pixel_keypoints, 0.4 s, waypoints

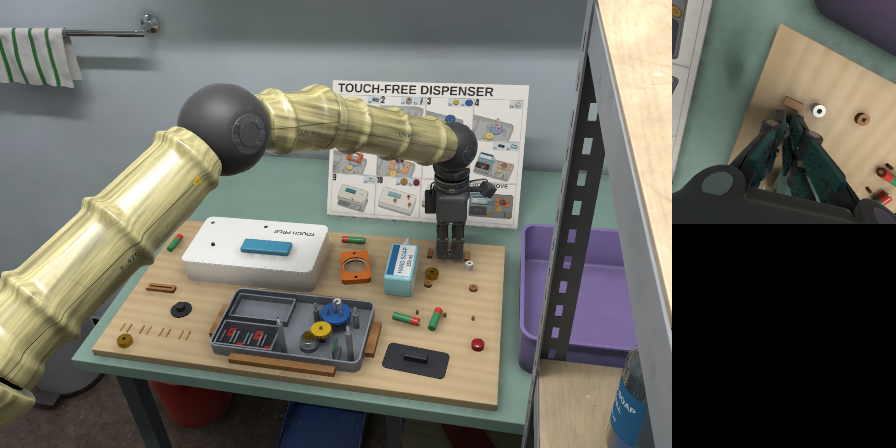R 226 47 1291, 8 80 59, -10 60 -79, 8. Base. Camera 866, -8 -80 -59

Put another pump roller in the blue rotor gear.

R613451493611521491611530495 B501500500
